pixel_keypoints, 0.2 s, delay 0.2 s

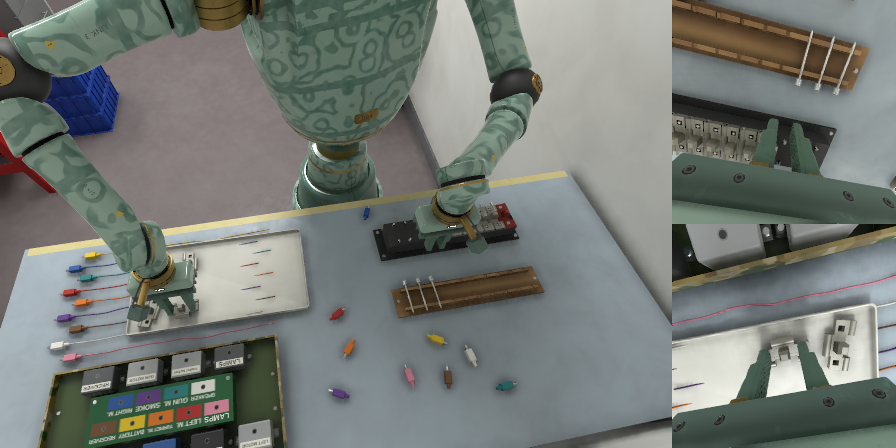R -326 172 772, 2 66 76, -98 16 -11, 34. L 210 41 783, 1 53 85, -98 15 -9, 17. Base. Camera 769, 0 -54 -84

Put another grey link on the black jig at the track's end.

R323574499 L606531534585573529601569529 B500500500
